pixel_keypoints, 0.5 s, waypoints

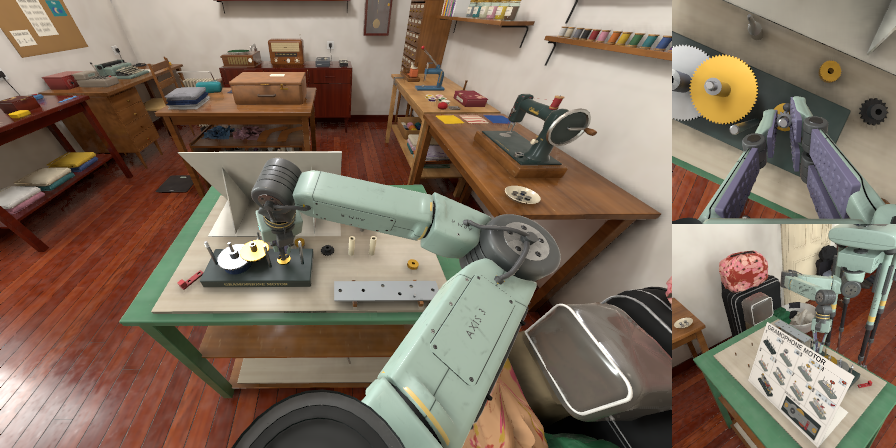R -139 53 611, -18 47 87, 91 -25 32, 12. Camera 1315, 0 -74 -67

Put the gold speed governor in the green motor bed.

R443497505436534500453527507
